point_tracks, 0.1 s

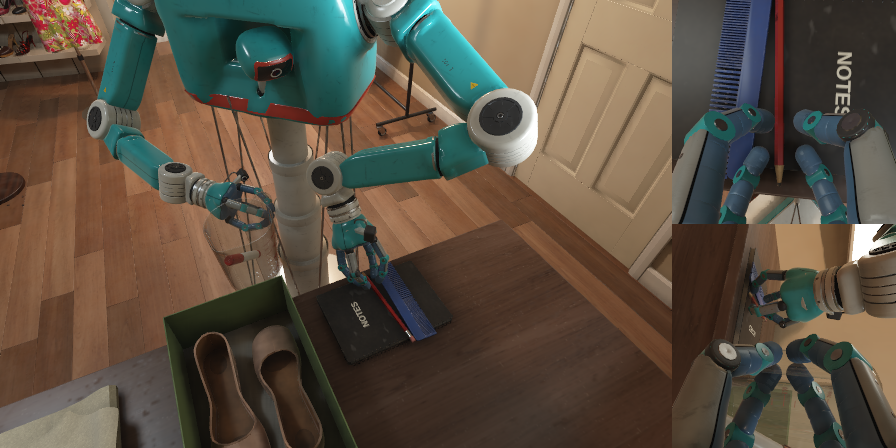R -137 -18 821, 93 32 -20, -20 -4 -98, 10, tips 0 -11 122, 12 0 123, 0 12 123, -12 0 123. L 63 104 782, 34 91 23, -38 35 -85, 30, tips 0 18 123, 18 0 123, 0 -25 126, -21 0 124. Camera 663, -3 -71 -71
0: (213.8, 195.6, 0.845)
1: (268.8, 214.3, 0.835)
2: (263.4, 213.4, 0.806)
3: (0.000, -0.011, 0.122)
4: (0.012, 0.000, 0.123)
5: (0.000, 0.012, 0.123)
6: (-0.012, 0.000, 0.123)
10: (346.9, 219.8, 0.755)
11: (363.8, 284.0, 0.760)
12: (372.1, 271.6, 0.803)
13: (0.000, 0.018, 0.123)
14: (0.018, 0.000, 0.123)
15: (0.000, -0.025, 0.126)
16: (-0.021, 0.000, 0.124)

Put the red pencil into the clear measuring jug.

0: (213.7, 195.5, 0.844)
1: (267.8, 214.1, 0.830)
2: (264.2, 213.4, 0.810)
3: (0.001, 0.010, 0.107)
4: (-0.020, 0.002, 0.098)
5: (0.002, -0.022, 0.094)
6: (0.020, 0.002, 0.097)
10: (343.0, 222.3, 0.752)
11: (361.0, 286.2, 0.759)
12: (368.5, 274.0, 0.801)
13: (0.000, 0.019, 0.123)
14: (0.019, 0.000, 0.123)
15: (0.000, -0.022, 0.125)
16: (-0.018, 0.000, 0.123)
